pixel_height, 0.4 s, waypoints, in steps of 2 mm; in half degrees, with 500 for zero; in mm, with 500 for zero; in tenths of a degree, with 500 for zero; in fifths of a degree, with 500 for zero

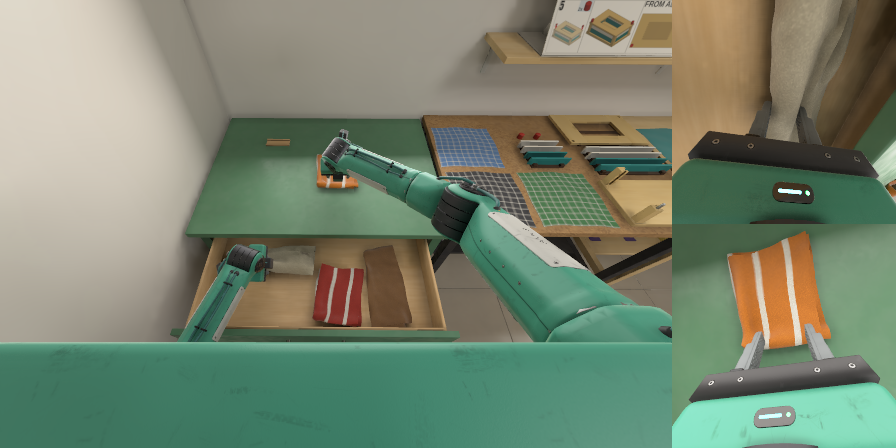R 8 663 675, 1 87 50, 100 0 -1, 60. L -242 813 389, 0 93 37, 1 -37 93, 37. Base. Head 0 55. Camera 1504, 0 82 57, 100 0 0

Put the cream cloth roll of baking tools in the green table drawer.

R337174420 L265262345500500500494 B500500500
